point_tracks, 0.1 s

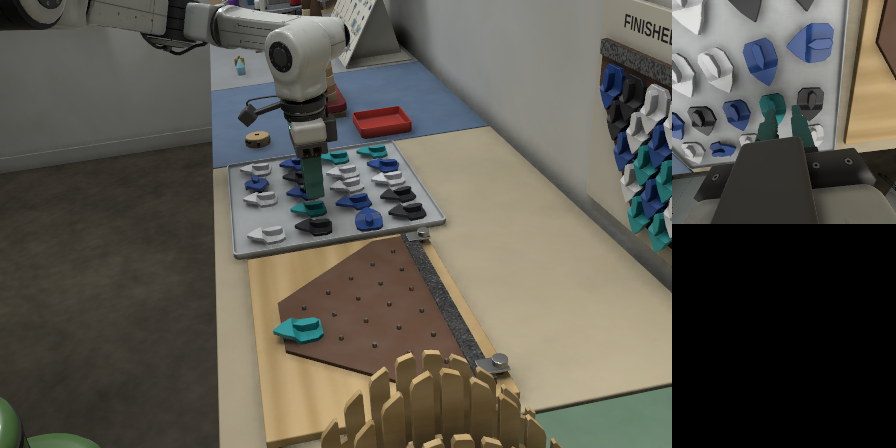R -37 -61 1105, 10 87 48, 18 46 -87, 23. Base. Camera 1334, -10 -87 -48
0: (303.9, 116.0, 1.048)
1: (310.7, 180.4, 1.124)
2: (314.6, 191.0, 1.086)
base: (0.000, 0.000, 0.000)

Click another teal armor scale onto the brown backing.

0: (304.9, 114.2, 1.065)
1: (311.5, 177.6, 1.141)
2: (315.4, 188.0, 1.104)
